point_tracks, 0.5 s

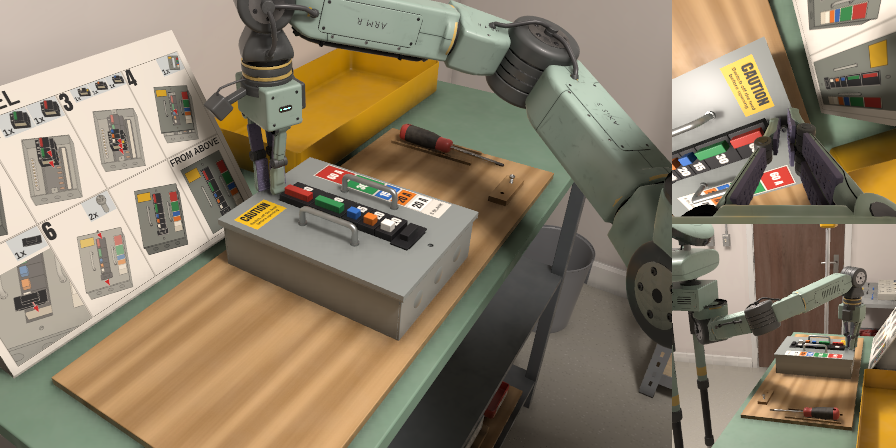R -87 -63 878, 0 83 56, -57 -46 68, 9. Base. Camera 548, 0 -83 -56
0: (267.8, 97.0, 0.811)
1: (277.9, 182.3, 0.869)
2: (267.6, 173.8, 0.888)
base: (0.000, 0.000, 0.000)

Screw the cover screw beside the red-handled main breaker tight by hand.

0: (266.4, 96.2, 0.814)
1: (271.7, 182.0, 0.869)
2: (272.0, 171.8, 0.893)
